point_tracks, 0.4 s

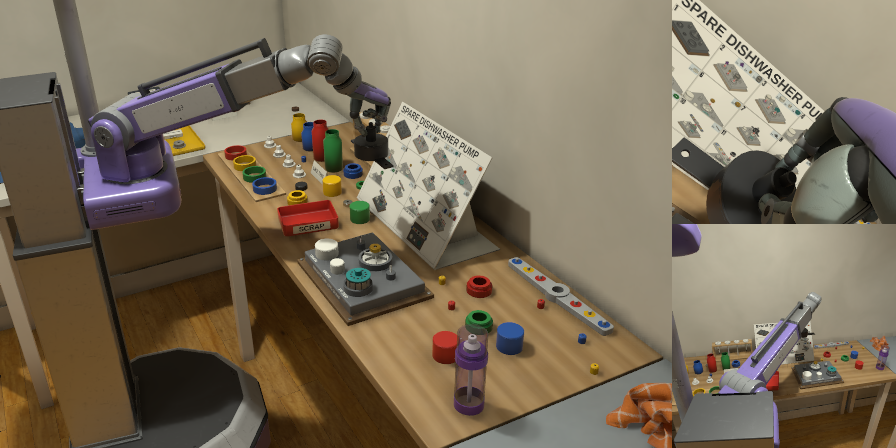R 80 -218 1730, 5 86 51, 90 -26 36, 3, tips 15 30 121, 15 65 122, 7 32 70, -8 28 65, -17 31 57. Base. Camera 1856, -5 -86 -50
0: (368.4, 78.4, 1.669)
1: (365.5, 129.4, 1.726)
2: (374.3, 127.2, 1.734)
3: (0.015, 0.030, 0.121)
4: (0.015, 0.065, 0.122)
5: (0.007, 0.032, 0.070)
6: (-0.008, 0.028, 0.065)
7: (-0.017, 0.031, 0.057)
base: (0.000, 0.000, 0.000)

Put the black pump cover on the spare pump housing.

0: (371.4, 122.2, 1.620)
1: (368.9, 173.2, 1.676)
2: (376.7, 171.1, 1.684)
3: (0.016, 0.040, 0.118)
4: (0.017, 0.056, 0.120)
5: (0.007, 0.032, 0.071)
6: (-0.008, 0.028, 0.064)
